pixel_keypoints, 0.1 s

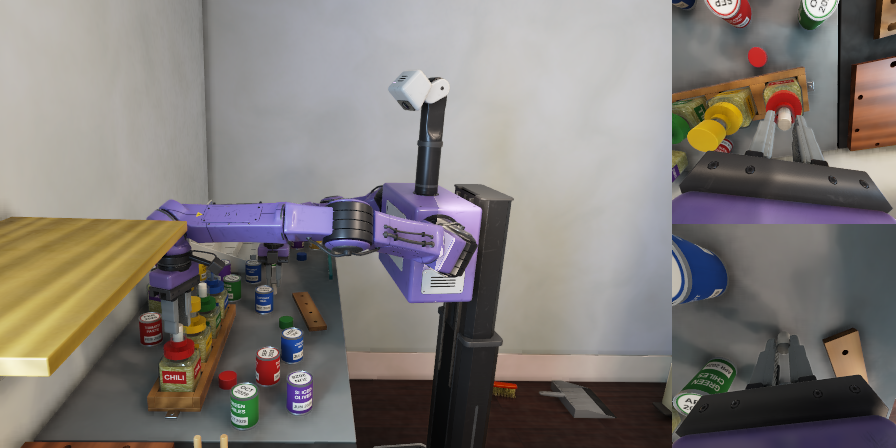R -198 185 1539, -3 96 26, 100 2 3, 18. L -320 201 978, -4 96 26, -33 23 -91, 27. Base. Camera 627, 4 -96 -26

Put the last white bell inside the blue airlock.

R436518492431572492441572492 L339548494334640494349625495
